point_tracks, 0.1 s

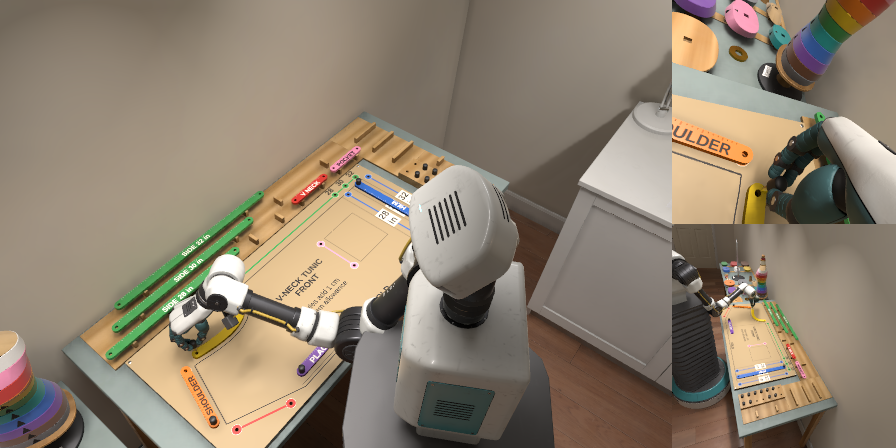R -335 277 1345, -3 67 74, -94 24 -26, 8, tips 16 35 124, 24 57 125, 6 59 126, -10 43 56, -22 41 51. Base. Camera 1248, 0 -66 -75
0: (184.1, 312.3, 1.256)
1: (198.3, 339.2, 1.349)
2: (186.2, 342.6, 1.341)
3: (0.016, 0.035, 0.124)
4: (0.024, 0.057, 0.125)
5: (0.006, 0.059, 0.126)
6: (-0.010, 0.043, 0.056)
7: (-0.022, 0.041, 0.051)
base: (0.000, 0.000, 0.000)

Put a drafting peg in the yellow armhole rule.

0: (184.3, 313.7, 1.261)
1: (196.6, 340.9, 1.352)
2: (188.1, 343.3, 1.347)
3: (0.016, 0.042, 0.122)
4: (0.023, 0.053, 0.124)
5: (0.006, 0.056, 0.124)
7: (-0.021, 0.041, 0.052)
